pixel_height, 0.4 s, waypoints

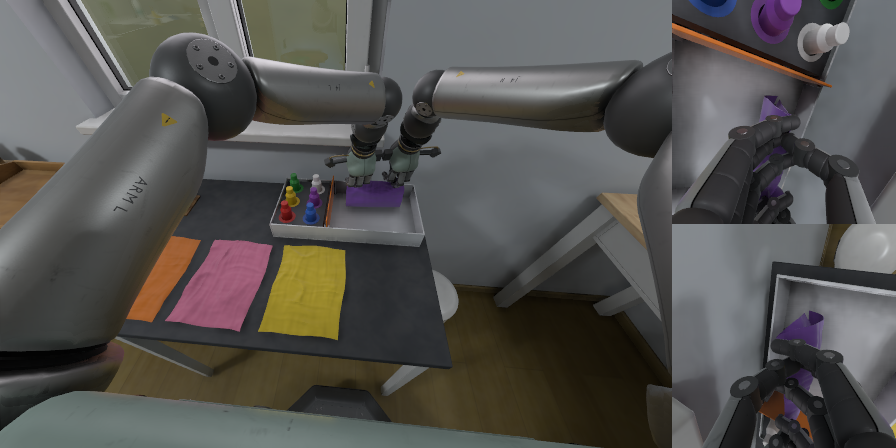R 175 440 590, -5 93 38, 15 38 -91, 0, tips 0 9 139, 23 -5 141, 0 20 147, -23 -13 140. L 59 442 573, -5 93 37, -15 -37 92, 0, tips 0 6 139, 23 8 141, 0 -3 148, -23 12 140. Base. Head 5 48. Camera 571, 0 75 67, 100 0 0

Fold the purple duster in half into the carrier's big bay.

R391174130501499500500t500510491i500500500m500484495r500500500 L354179128501498500500t500491495i500500500m500516492r500501499 B500500500
